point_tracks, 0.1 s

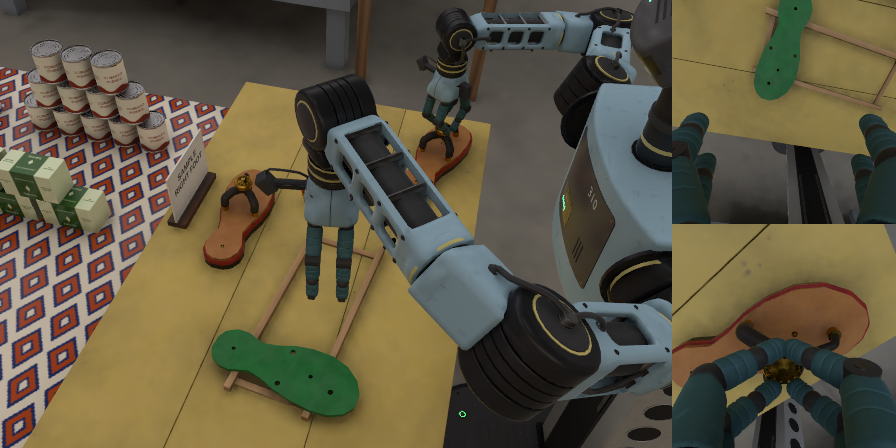R 232 -214 1384, 2 69 72, 78 -46 43, 0, tips 20 -5 127, 19 6 128, -19 10 129, -19 -10 129. L -5 33 836, -2 68 73, 8 -73 68, 112, tips 19 66 131, 19 -66 131, -19 -66 131, -19 66 131. Base. Camera 957, 2 -68 -73
0: (449.3, 75.4, 1.298)
1: (439.8, 125.2, 1.380)
2: (446.4, 121.6, 1.388)
3: (0.020, -0.005, 0.127)
4: (0.019, 0.006, 0.128)
5: (-0.019, 0.010, 0.129)
6: (-0.019, -0.010, 0.129)
10: (332.6, 181.2, 0.748)
11: (335.1, 212.3, 0.880)
12: (326.1, 289.2, 0.791)
13: (0.019, 0.066, 0.131)
14: (0.019, -0.066, 0.131)
15: (-0.019, -0.066, 0.131)
16: (-0.019, 0.066, 0.131)
base: (0.000, 0.000, 0.000)

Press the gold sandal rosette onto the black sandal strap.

0: (449.2, 74.8, 1.297)
1: (439.7, 124.8, 1.379)
2: (446.3, 121.1, 1.387)
3: (0.018, 0.015, 0.114)
4: (0.019, -0.027, 0.102)
5: (-0.019, -0.025, 0.102)
6: (-0.019, 0.026, 0.102)
10: (332.2, 181.5, 0.748)
11: (334.8, 212.6, 0.881)
12: (325.8, 289.4, 0.791)
